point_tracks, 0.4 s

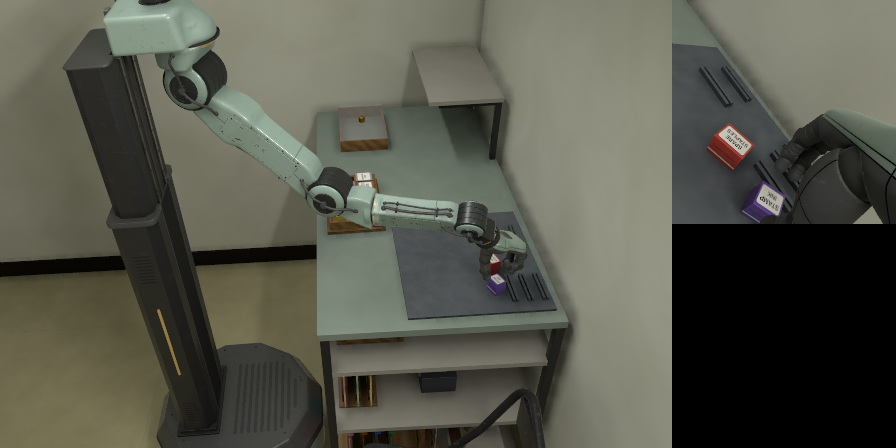R 429 123 1600, 5 79 61, 90 -30 31, 51, tips 19 21 149, 30 91 150, 8 91 150, -14 49 80. Base. Camera 1178, -5 -79 -61
0: (502.5, 234.3, 1.527)
1: (486.3, 274.0, 1.589)
2: (508.0, 265.4, 1.611)
3: (0.019, 0.021, 0.149)
4: (0.030, 0.091, 0.150)
5: (0.008, 0.091, 0.150)
6: (-0.014, 0.049, 0.080)
base: (0.000, 0.000, 0.000)

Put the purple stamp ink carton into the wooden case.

0: (502.8, 234.1, 1.528)
1: (486.4, 273.8, 1.590)
2: (508.3, 265.2, 1.612)
3: (0.020, 0.021, 0.149)
6: (-0.014, 0.048, 0.079)
